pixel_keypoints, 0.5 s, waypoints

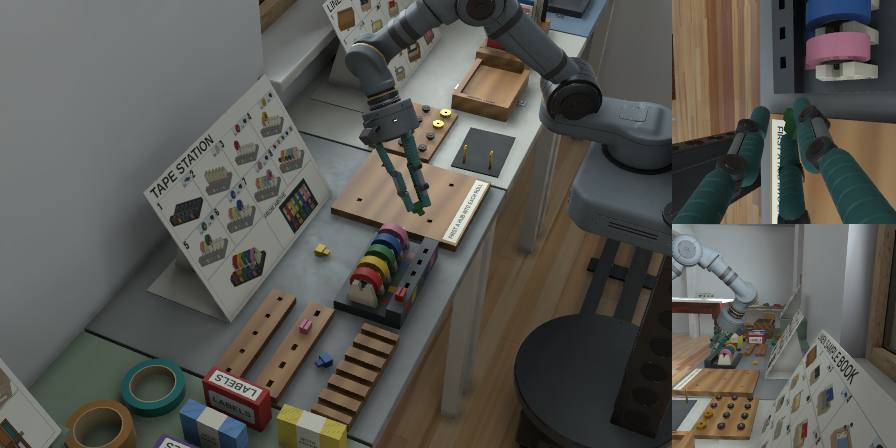R 164 -45 1728, 34 93 15, -94 35 -4, 26. Base. Camera 1232, -1 -74 -67

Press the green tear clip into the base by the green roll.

R587419443592496476576502470
